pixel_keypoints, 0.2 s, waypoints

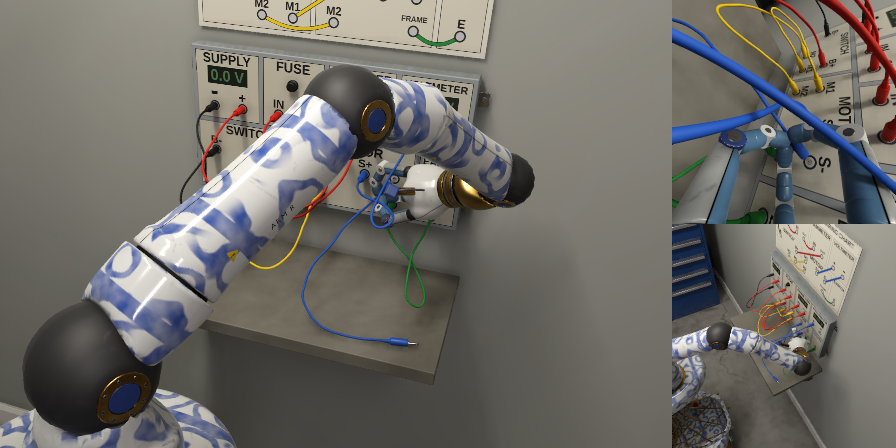R 73 -42 1070, -65 7 76, 31 -88 35, 1, tips 0 -1 133, 12 6 133, -10 6 133. Base. Camera 1456, 5 -88 -47

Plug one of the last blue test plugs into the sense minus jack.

R597448506541466507544454505t500504497i494498497m504498497 B500500500
